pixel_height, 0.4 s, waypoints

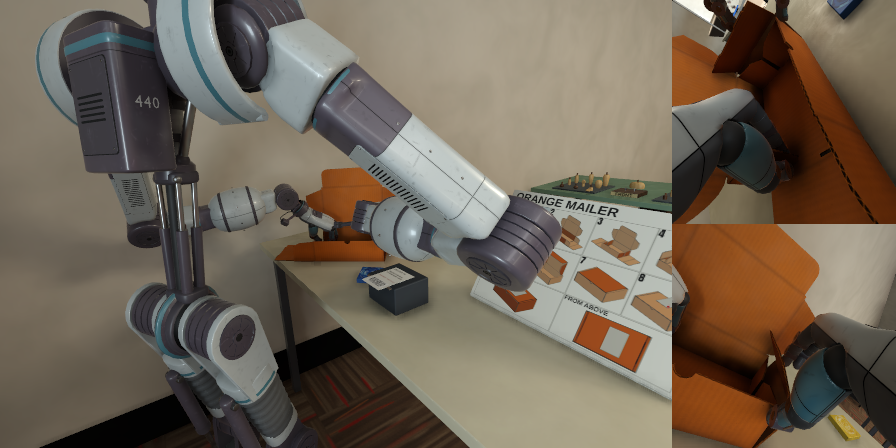R 124 380 1107, 21 83 52, 29 -56 77, 68, tips 20 17 155, 29 102 156, 6 110 154. L -81 458 1235, 2 93 37, -100 0 4, 0, tips 20 -46 152, 26 -63 152, 6 -63 154. Base. Camera 481, -3 29 96, 100 9 0

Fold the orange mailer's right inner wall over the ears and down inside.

R377232093485461504488t501506500i500497500m500497500 L324249004499500501501t505472488i503515493m501510495 B500500500
